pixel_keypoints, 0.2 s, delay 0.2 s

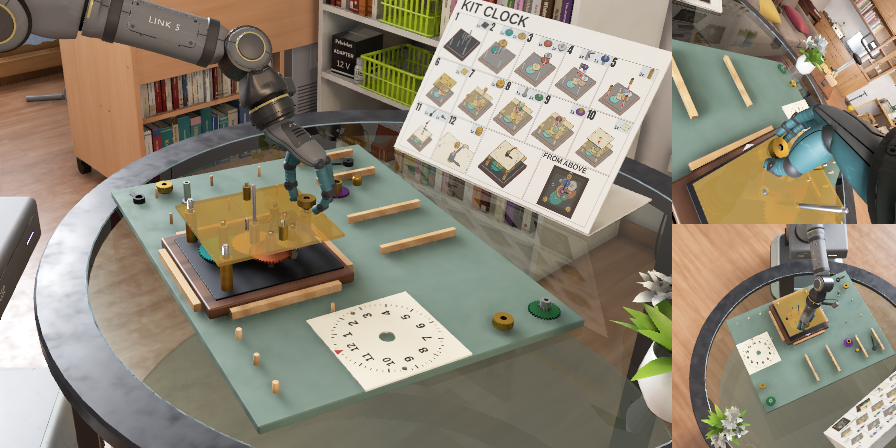R -40 -35 1185, -4 87 49, 78 33 -54, 33, tips 12 16 104, 20 62 105, 6 62 105. Base. Camera 649, 3 -87 -49

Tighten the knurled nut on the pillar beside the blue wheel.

R472343501453465483487459518t499500500i500500500m500500500 B500500500
